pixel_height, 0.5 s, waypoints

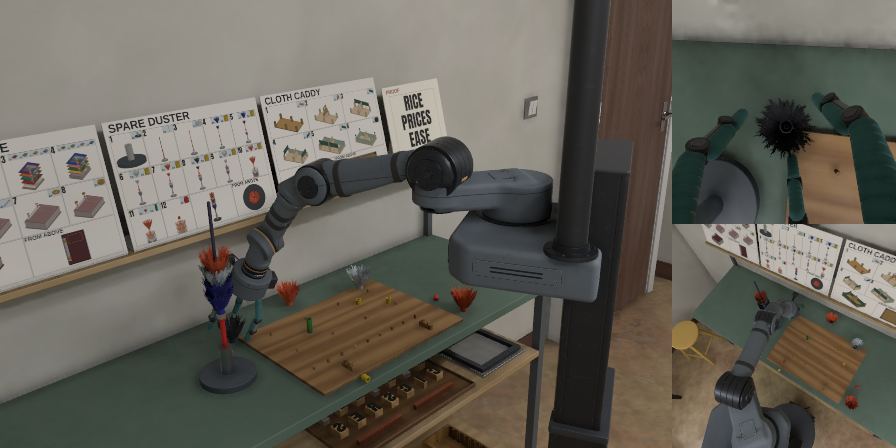R -313 836 1535, -40 88 24, 7 -23 97, 98. Base. Camera 888, -1 35 94, 100 4 0

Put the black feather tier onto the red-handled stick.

R230324052500500500460 B500500500
